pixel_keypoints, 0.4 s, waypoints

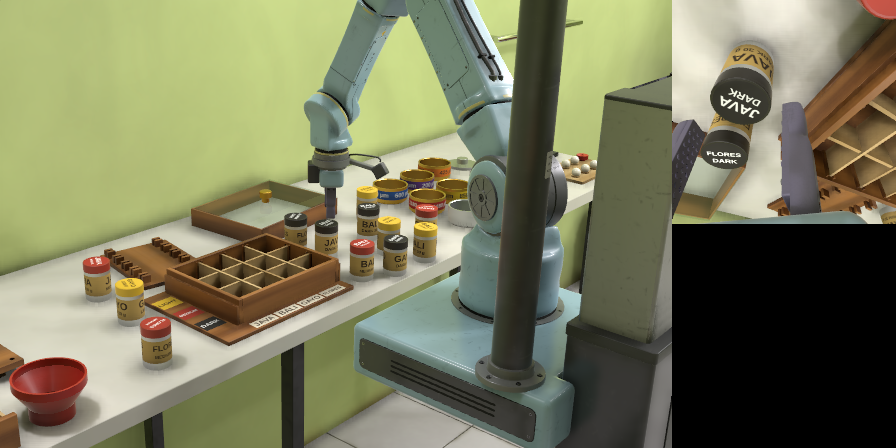R -10 -24 1741, -1 94 35, 6 35 -93, 55. Base. Camera 1453, 1 -94 -35

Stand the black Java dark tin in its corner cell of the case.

R490417514489496514491517514 B500500500
